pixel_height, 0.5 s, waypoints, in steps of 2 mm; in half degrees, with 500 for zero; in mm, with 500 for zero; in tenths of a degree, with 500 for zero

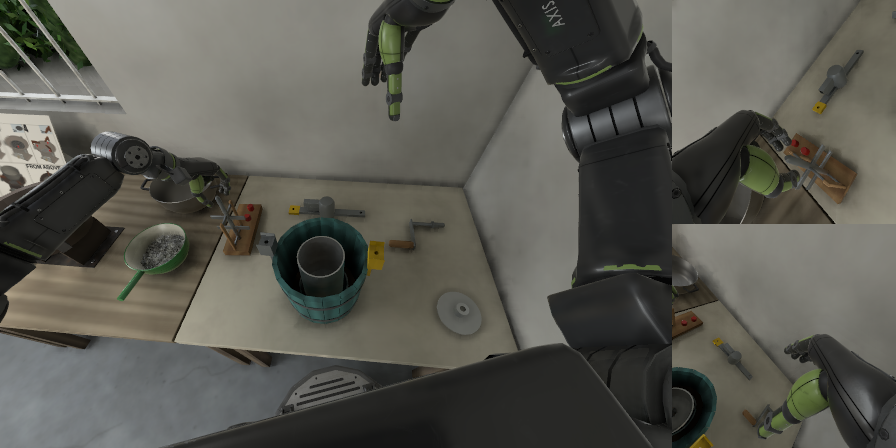R 69 170 389, 0 100 0, -22 0 98, 96, tips 15 -12 123, 21 106 124, 4 106 125, -13 107 122, -28 104 102. L -311 453 445, 0 100 0, -46 0 -89, 35, tips 15 -22 124, 24 -72 126, 6 -72 125, -10 -40 66, -21 -39 60. Base. Camera 1432, 0 79 61, 100 0 0

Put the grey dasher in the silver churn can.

R380092631500500500500 L218201479500500500499t500500500m500500500r500500500l500500500
